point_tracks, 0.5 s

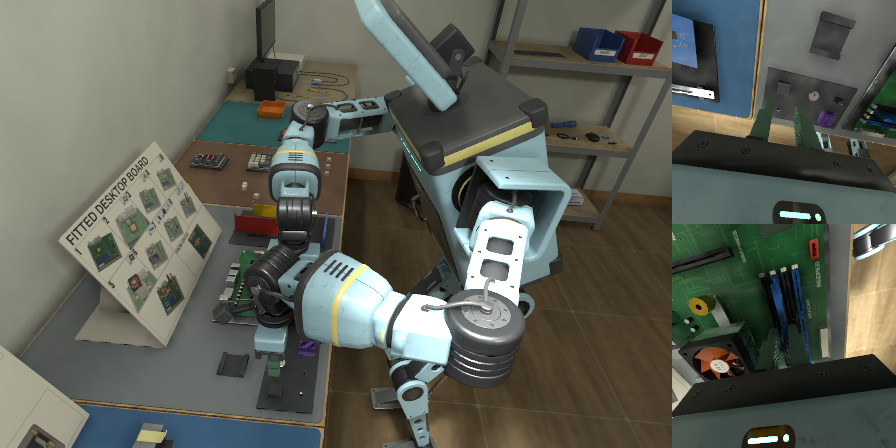R -99 148 1036, -7 82 57, 100 9 -1, 14. L -108 248 803, -6 82 57, 7 -57 82, 29. Base. Camera 764, 7 -82 -57
0: (293.0, 246.2, 0.968)
1: (285.1, 286.2, 1.036)
2: (299.5, 287.5, 1.036)
10: (274.0, 313.7, 0.734)
11: (277.5, 349.7, 0.823)
12: (272.8, 371.9, 0.783)
base: (0.000, 0.000, 0.000)

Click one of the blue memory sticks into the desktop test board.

0: (298.0, 220.4, 0.967)
1: (288.8, 262.1, 1.035)
2: (304.6, 263.7, 1.035)
10: (273.9, 314.0, 0.735)
11: (277.5, 350.0, 0.823)
12: (272.7, 372.2, 0.783)
